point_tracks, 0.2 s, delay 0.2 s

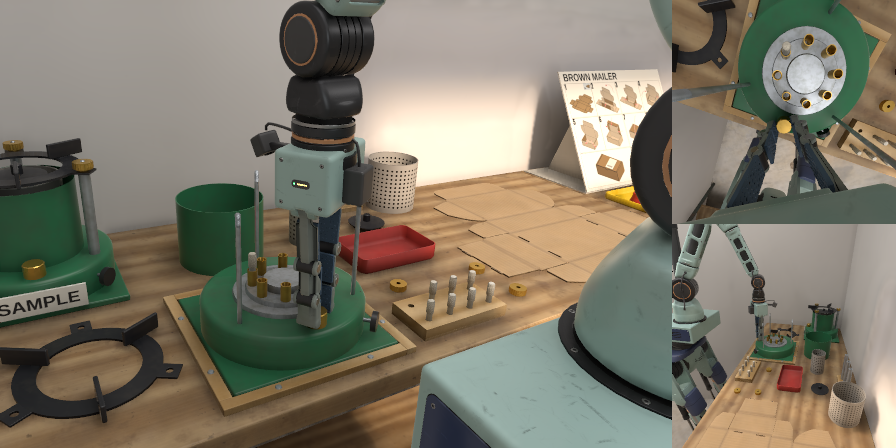R -22 87 605, -5 92 38, 39 -34 86, 24. Base. Camera 398, 5 -92 -39
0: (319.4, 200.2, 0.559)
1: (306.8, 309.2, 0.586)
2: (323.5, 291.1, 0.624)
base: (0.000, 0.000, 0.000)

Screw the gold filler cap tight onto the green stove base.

0: (318.6, 199.0, 0.560)
1: (301.8, 300.1, 0.601)
2: (328.8, 296.9, 0.610)
